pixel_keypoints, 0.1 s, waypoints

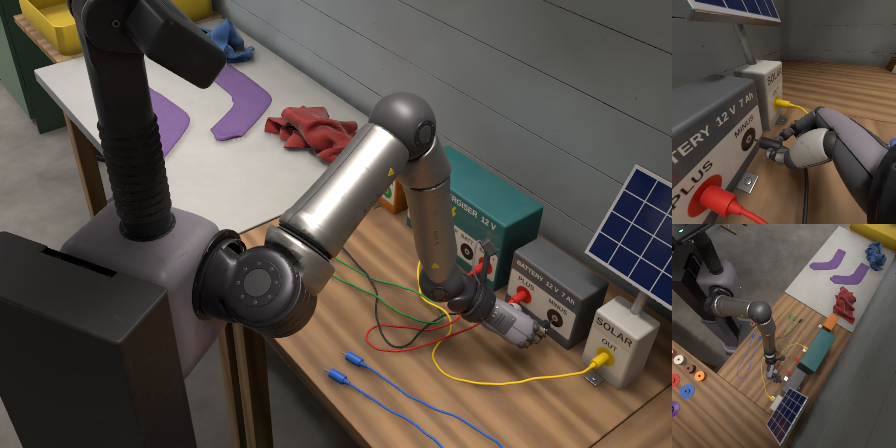R 335 174 1249, 62 26 74, 56 53 -64, 4, tips 14 27 105, 15 50 107, 6 38 52, -8 36 46. Base. Camera 974, 0 -78 -63

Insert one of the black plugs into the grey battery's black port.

R670637501697648501705658504t500515496i501485495m500500500r500500501 B500500500
